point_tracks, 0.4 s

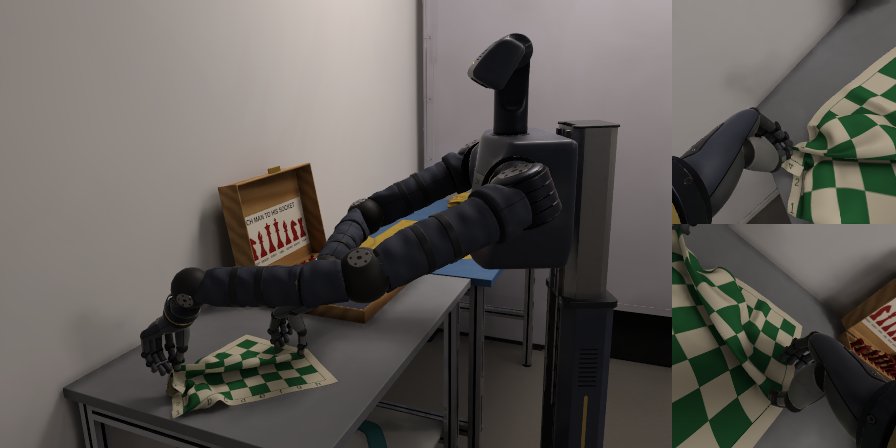R -106 279 1316, 3 97 26, -80 -14 59, 50, tips 15 15 124, 21 79 126, 4 80 125, -13 79 122, -28 81 109. L -323 284 1167, 4 97 26, 77 14 -62, 0, tips 16 -45 123, 21 -57 126, 4 -54 124, -12 -51 122, -28 -52 109. Base. Camera 608, -4 -97 -24
0: (285.5, 296.7, 1.285)
1: (299.8, 350.1, 1.296)
2: (276.8, 342.1, 1.337)
3: (0.015, 0.015, 0.124)
4: (0.021, 0.079, 0.126)
5: (0.004, 0.080, 0.125)
6: (-0.013, 0.079, 0.122)
7: (-0.028, 0.081, 0.109)
10: (167.7, 309.2, 1.136)
11: (177.3, 366.1, 1.160)
12: (171.3, 363.2, 1.173)
13: (0.016, -0.045, 0.123)
14: (0.021, -0.057, 0.126)
15: (0.004, -0.054, 0.124)
16: (-0.012, -0.051, 0.122)
17: (-0.028, -0.052, 0.109)
base: (0.000, 0.000, 0.000)

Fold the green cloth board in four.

0: (285.4, 298.5, 1.286)
1: (299.6, 352.0, 1.297)
2: (276.6, 343.8, 1.338)
13: (0.017, -0.060, 0.115)
14: (0.020, -0.043, 0.121)
15: (0.004, -0.051, 0.123)
